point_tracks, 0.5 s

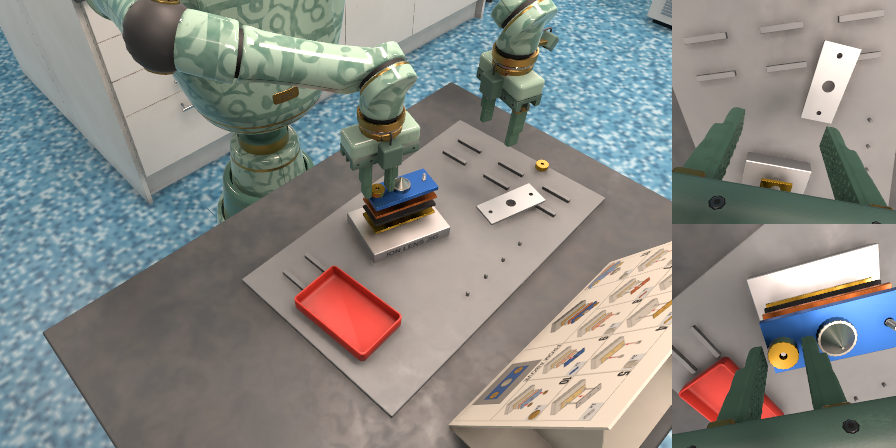R 68 -62 932, 2 66 75, 92 -30 24, 30. L 282 -169 994, 4 67 74, 41 67 -63, 64. Base. Camera 1668, -2 -67 -74
0: (379.5, 126.5, 0.842)
1: (362.9, 189.5, 0.926)
2: (390.8, 180.6, 0.938)
10: (511.2, 64.7, 0.906)
11: (512.4, 139.4, 0.968)
12: (484.3, 112.2, 1.021)
base: (0.000, 0.000, 0.000)

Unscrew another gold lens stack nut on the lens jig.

0: (379.8, 126.7, 0.842)
1: (365.2, 185.9, 0.931)
2: (389.1, 184.3, 0.932)
10: (511.3, 64.8, 0.906)
11: (512.5, 139.5, 0.968)
12: (484.3, 112.3, 1.021)
